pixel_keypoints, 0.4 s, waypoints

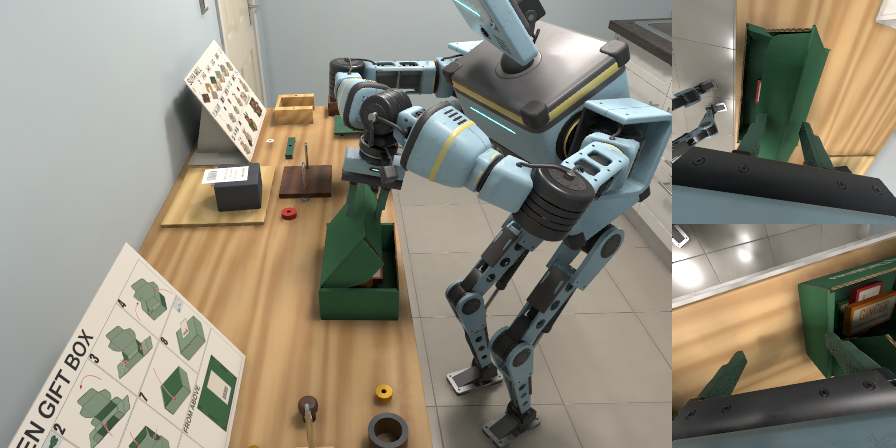R 72 -31 1228, -16 94 29, -4 29 -96, 110. L 54 -24 1026, -16 82 56, -99 -16 -4, 45. Base. Camera 729, -4 -83 -56

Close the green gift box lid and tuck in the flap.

R539408501529471501530495508 L545420514514493513549502514 B500500500
